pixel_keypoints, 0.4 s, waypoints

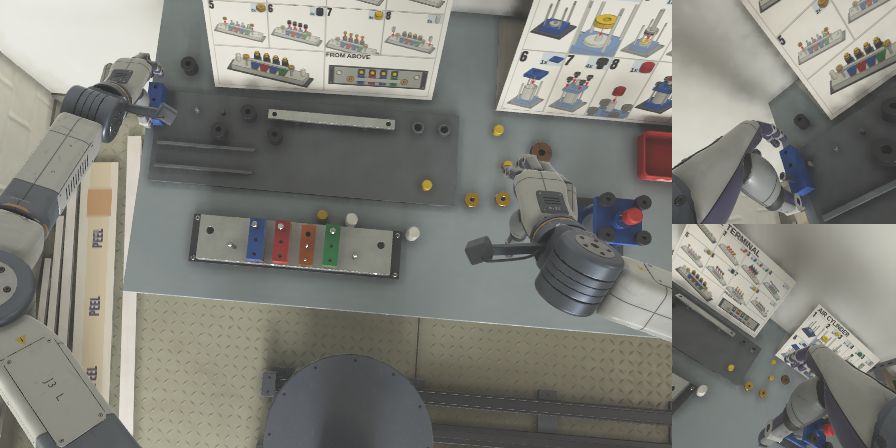R 250 -21 831, -1 16 99, 8 -98 16, 96, tips 15 -12 123, 21 106 124, 4 106 125, -13 107 122, -28 104 102. L -339 -231 1065, -2 16 99, -8 98 -16, 83, tips 15 2 124, 24 -96 125, 6 -96 125, -10 -41 66, -21 -39 59. Camera 1078, 1 -16 -99

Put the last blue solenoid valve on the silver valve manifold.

R703451500t500500500i500500500m500500500r500500500l500500500 L298276518316344518321287514t500490500i500510500m500510500r500500499l500500500
